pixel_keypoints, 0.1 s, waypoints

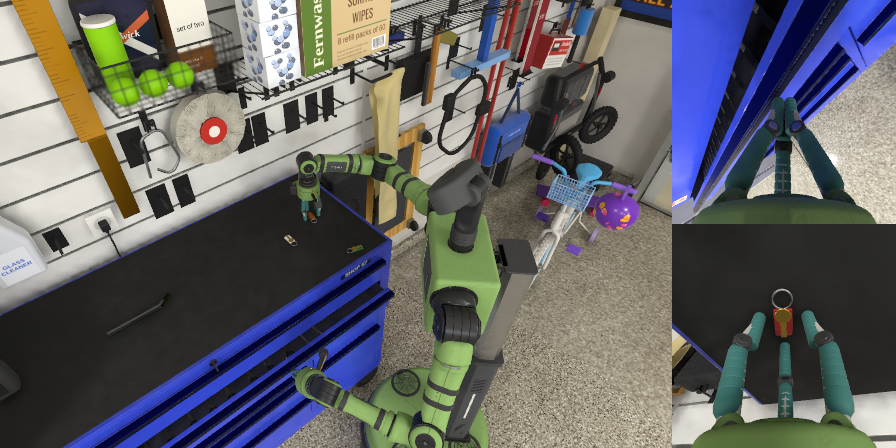R -98 -43 1644, 2 73 68, -56 58 -60, 49. L -130 483 1399, -47 7 88, 88 6 47, 2. Camera 1376, -2 -73 -68

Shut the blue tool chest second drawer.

R472445501479474500468489500 L472730507461716508452717505
